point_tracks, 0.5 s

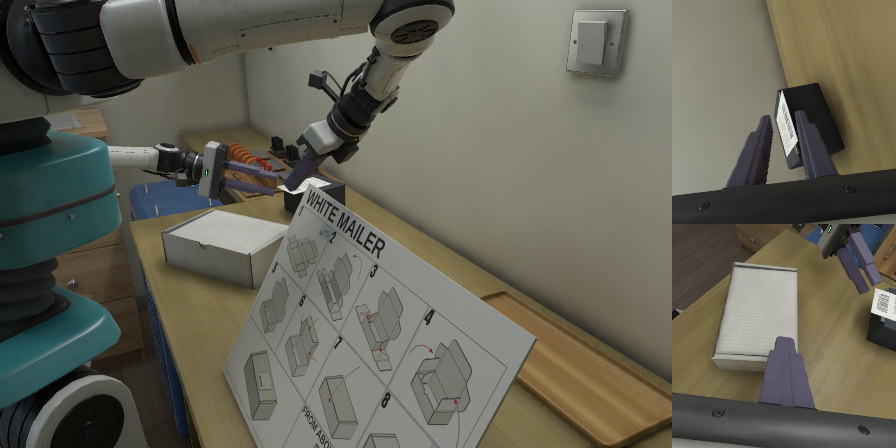R -82 -78 1017, -55 52 65, 58 -32 75, 0. L -157 -97 1306, 97 23 5, -23 90 37, 29. Base. Camera 494, -3 -92 -38
0: (326.2, 142.7, 0.939)
1: (288.2, 183.1, 1.010)
2: (295.0, 180.2, 1.025)
10: (221.3, 171.5, 1.300)
11: (268.1, 192.4, 1.315)
12: (271.9, 173.6, 1.297)
base: (0.000, 0.000, 0.000)

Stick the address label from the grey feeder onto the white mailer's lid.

0: (326.3, 142.7, 0.939)
1: (288.2, 183.0, 1.010)
2: (295.0, 180.2, 1.025)
10: (233.9, 176.2, 1.302)
11: (281.1, 195.7, 1.317)
12: (284.5, 177.0, 1.299)
